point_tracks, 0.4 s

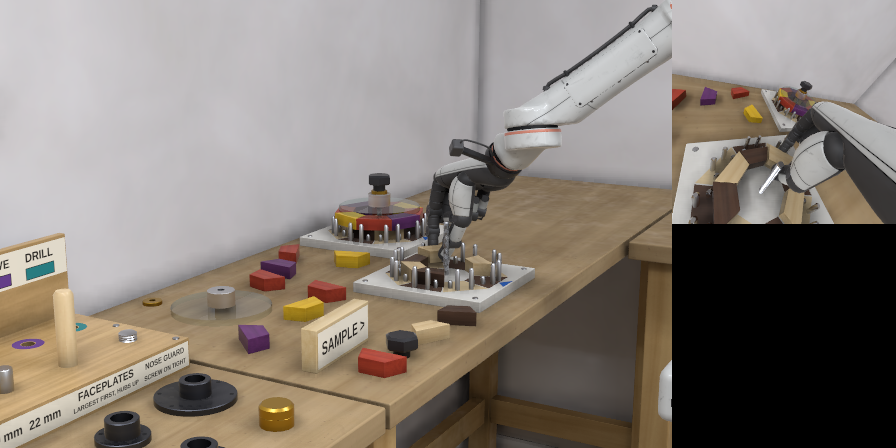R 181 36 1822, -25 92 30, -32 -37 87, 11, tips 21 45 176, 21 91 178, 9 64 89, -14 61 79, -31 59 72. Base. Camera 503, -1 -97 -22
0: (458.7, 179.2, 1.786)
1: (442.8, 247.3, 1.808)
2: (435.5, 240.4, 1.835)
3: (0.021, 0.045, 0.176)
4: (0.021, 0.091, 0.178)
5: (0.009, 0.064, 0.089)
6: (-0.014, 0.061, 0.079)
7: (-0.031, 0.059, 0.072)
base: (0.000, 0.000, 0.000)

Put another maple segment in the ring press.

0: (458.2, 185.3, 1.789)
1: (441.0, 251.9, 1.816)
2: (436.4, 247.4, 1.833)
3: (0.022, 0.060, 0.173)
4: (0.023, 0.077, 0.174)
5: (0.009, 0.063, 0.089)
7: (-0.030, 0.059, 0.072)
